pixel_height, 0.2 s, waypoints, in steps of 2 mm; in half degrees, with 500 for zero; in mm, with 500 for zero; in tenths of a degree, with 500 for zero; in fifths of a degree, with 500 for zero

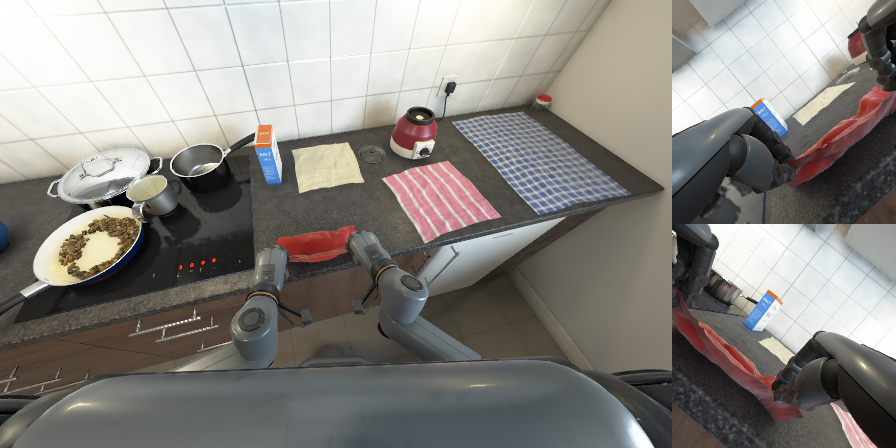R 42 557 307, -22 85 48, -34 -52 78, 0, tips 15 43 124, 24 51 125, 6 51 126, -13 47 121. L -137 550 266, -3 86 52, 5 52 -85, 0, tips 16 -39 124, 24 -51 125, 6 -50 124, -13 -48 121. Base. Head -2 55. Camera 1521, 0 82 57, 100 0 0

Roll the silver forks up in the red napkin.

R350245484488500494500t504520492i499486494m500491495r500500500 L282255490488500499501t501489496i499508497m500502499r500500500 B500500500
